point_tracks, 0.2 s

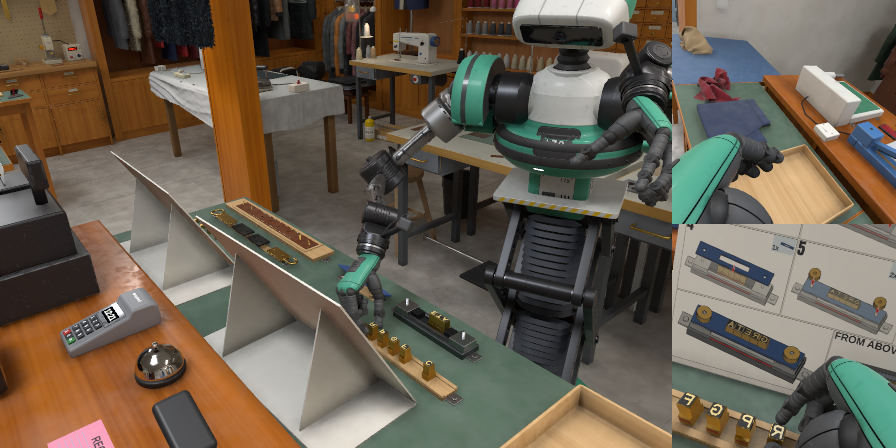R 69 196 1053, 30 95 3, -82 27 -51, 7, tips 15 31 125, 15 64 125, 6 43 74, -10 40 66, -21 40 59. L 385 -72 764, -69 72 3, -38 -40 83, 96, tips 15 12 123, 21 -106 124, 4 -106 125, -13 -107 122, -28 -104 102. Camera 1499, -5 -91 -42
0: (352.4, 265.1, 1.049)
1: (376.0, 321.4, 1.059)
2: (365.0, 326.5, 1.046)
3: (0.015, 0.031, 0.125)
4: (0.015, 0.064, 0.125)
5: (0.006, 0.043, 0.074)
6: (-0.010, 0.040, 0.066)
7: (-0.021, 0.040, 0.059)
10: (668.8, 110.0, 0.760)
11: (577.2, 159.3, 0.812)
12: (643.6, 186.2, 0.716)
13: (0.015, 0.012, 0.123)
14: (0.021, -0.106, 0.124)
15: (0.004, -0.106, 0.125)
16: (-0.013, -0.107, 0.122)
17: (-0.028, -0.104, 0.102)

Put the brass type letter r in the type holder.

0: (352.4, 265.1, 1.049)
1: (374.7, 322.0, 1.058)
2: (366.4, 325.8, 1.048)
3: (0.015, 0.036, 0.125)
4: (0.015, 0.059, 0.125)
6: (-0.010, 0.040, 0.065)
7: (-0.022, 0.040, 0.059)
10: (669.0, 110.1, 0.760)
11: (577.4, 159.3, 0.812)
12: (643.7, 186.2, 0.716)
